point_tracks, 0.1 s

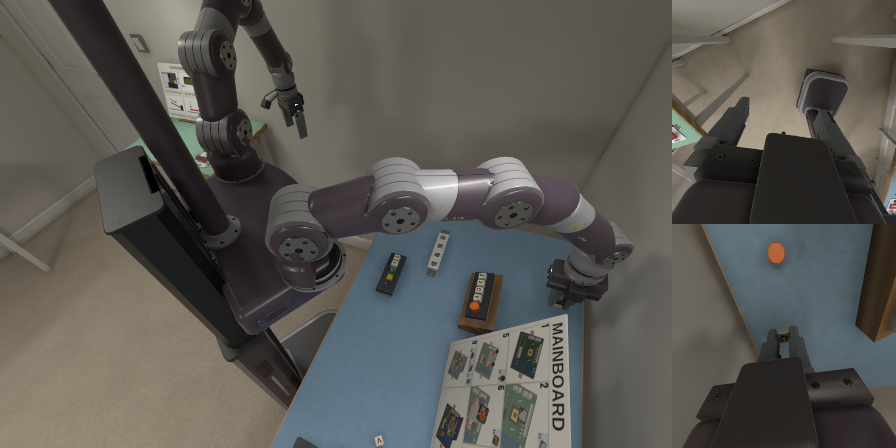R 526 181 750, 15 65 74, -88 -25 40, 17. L -142 -341 1134, 13 66 74, 54 58 -61, 94. Base. Camera 805, -13 -66 -74
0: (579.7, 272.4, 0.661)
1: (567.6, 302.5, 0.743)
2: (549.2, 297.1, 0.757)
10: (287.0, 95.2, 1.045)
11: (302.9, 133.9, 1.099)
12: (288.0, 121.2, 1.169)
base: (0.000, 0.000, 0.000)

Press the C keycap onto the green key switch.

0: (578.1, 259.4, 0.638)
1: (560.8, 289.7, 0.724)
2: (551.0, 289.0, 0.729)
10: (286.9, 95.1, 1.045)
11: (302.8, 133.8, 1.099)
12: (288.0, 121.2, 1.169)
